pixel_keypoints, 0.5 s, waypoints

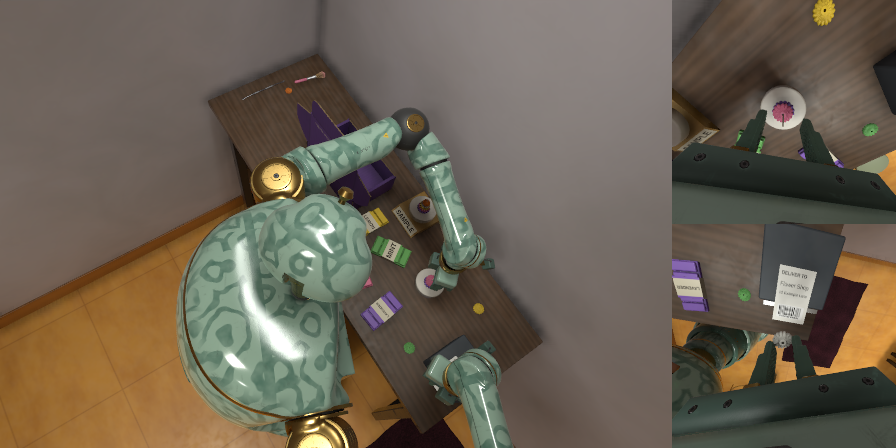R 228 352 1004, -8 40 91, 83 53 -16, 23. L 265 138 1196, -8 40 91, -31 86 -40, 47. Base. Camera 1200, 8 -40 -91

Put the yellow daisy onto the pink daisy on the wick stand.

R620730500595730500610746501 L650582490631623490635582493 B500500500
